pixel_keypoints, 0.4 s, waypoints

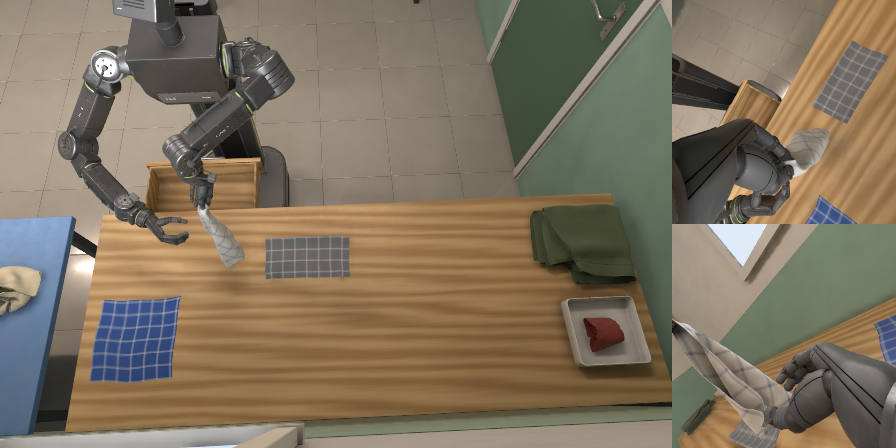R -474 13 1341, 98 -10 18, 17 91 -38, 28, tips 13 19 104, 18 60 105, 3 59 105, -11 60 102, -23 62 92. L -366 -47 1183, -18 89 43, -20 39 -90, 0, tips 13 -40 101, 18 -46 105, 3 -46 104, -11 -43 103, -23 -44 92. Base. Camera 2217, 0 -38 -92

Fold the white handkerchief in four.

R316492496356482489356499492t500502500i500499500m500501500r500499500l500500500 L369412500t501494497i499506498m500501500r500500500l500500500 B500500500
